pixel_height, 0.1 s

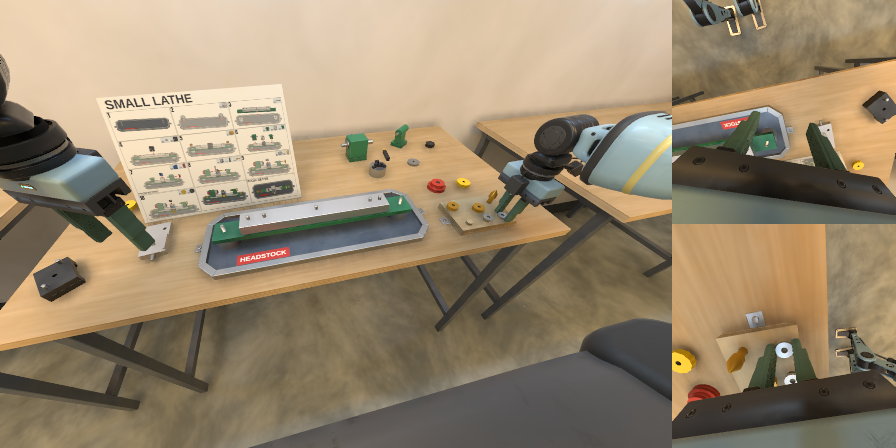R 442 408 431, -1 100 1, 27 1 -96, 23. L -309 247 212, 1 100 1, -98 0 21, 65. Base. Head -13 46. Camera 441, 0 72 69, 100 0 0

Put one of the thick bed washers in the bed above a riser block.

R504206054500500500477 L120235194 B500500500
